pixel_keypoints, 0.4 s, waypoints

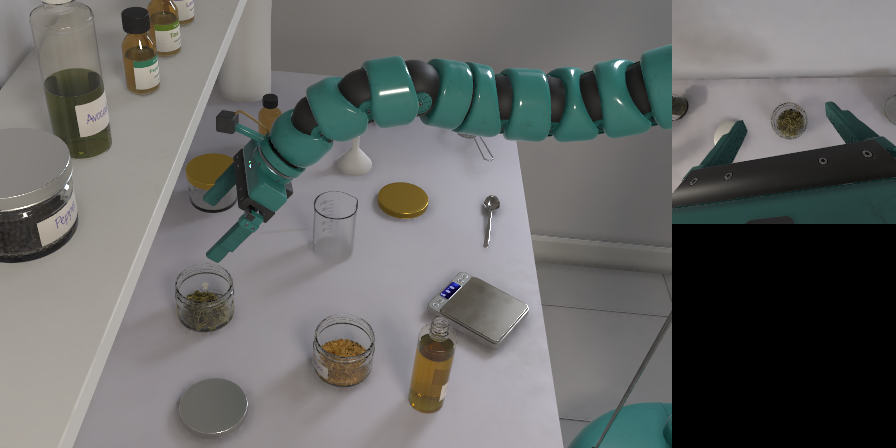R -167 -1 1124, -67 62 40, -16 -65 75, 110. Camera 1665, 5 -76 -64

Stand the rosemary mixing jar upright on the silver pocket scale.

R430486546379612546374519542
